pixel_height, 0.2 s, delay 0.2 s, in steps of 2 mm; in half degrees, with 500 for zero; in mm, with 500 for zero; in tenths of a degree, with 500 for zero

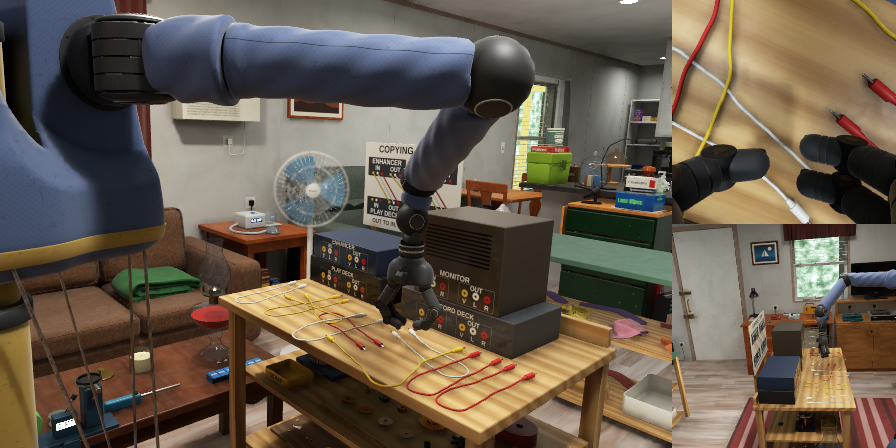R 187 463 1199, 1 100 -1, -87 2 49, 21, tips 0 -23 159, 15 21 160, -15 21 160. Base. Camera 1319, 1 18 98, 100 -3 0

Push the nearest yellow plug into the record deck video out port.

R443333423499557498501t500500500i500500500m500500500 B500500500
